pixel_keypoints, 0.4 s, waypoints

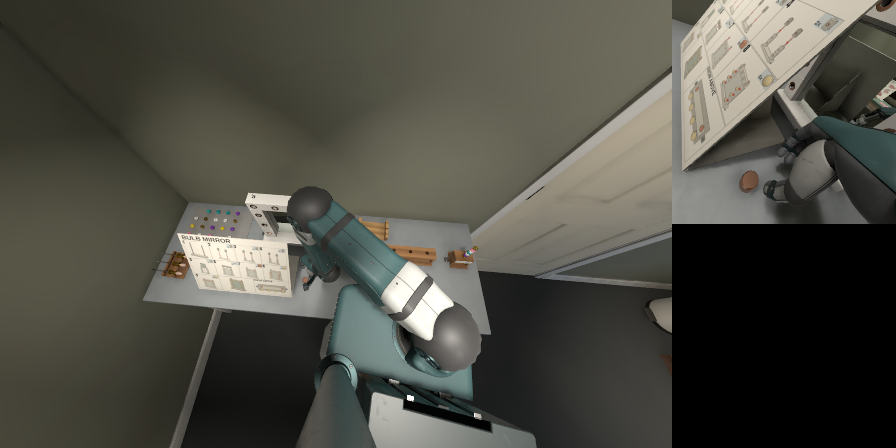R -124 205 976, -15 59 80, -51 -73 44, 37, tips 15 21 124, 21 73 125, 4 73 126. Base. Head 12 62. Camera 1028, 0 -47 -88

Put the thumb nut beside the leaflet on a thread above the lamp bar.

R472555498476582502468563503t500500500i500500500m500500499 B500500500
